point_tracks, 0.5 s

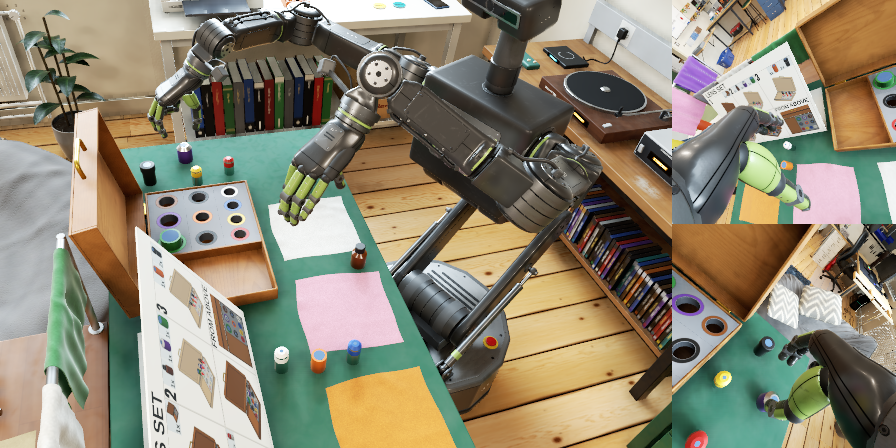R -361 -221 1250, -7 72 69, -92 22 -33, 58, tips 15 10 124, 24 83 126, 6 83 126, -10 40 66, -21 39 59. L -37 -46 894, -8 72 69, 76 -41 51, 96, tips 15 12 123, 21 -106 124, 4 -106 125, -13 -107 122, -28 -104 102. Base. Camera 1635, 8 -72 -69
0: (171.3, 79.9, 1.167)
1: (195.2, 124.1, 1.263)
2: (161.1, 129.7, 1.237)
3: (0.015, 0.010, 0.124)
4: (0.024, 0.083, 0.126)
5: (0.006, 0.083, 0.126)
6: (-0.010, 0.040, 0.066)
7: (-0.021, 0.039, 0.059)
10: (316.1, 134.8, 0.811)
11: (338.9, 182.2, 0.924)
12: (284.1, 209.3, 0.865)
13: (0.015, 0.012, 0.123)
14: (0.021, -0.106, 0.124)
15: (0.004, -0.106, 0.125)
16: (-0.013, -0.107, 0.122)
17: (-0.028, -0.104, 0.102)
base: (0.000, 0.000, 0.000)

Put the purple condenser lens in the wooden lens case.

0: (174.9, 81.1, 1.215)
1: (197.7, 123.8, 1.310)
2: (164.7, 128.9, 1.285)
3: (0.015, 0.011, 0.124)
4: (0.024, 0.084, 0.126)
6: (-0.010, 0.040, 0.065)
10: (316.0, 134.8, 0.811)
11: (338.8, 182.2, 0.924)
12: (284.0, 209.3, 0.865)
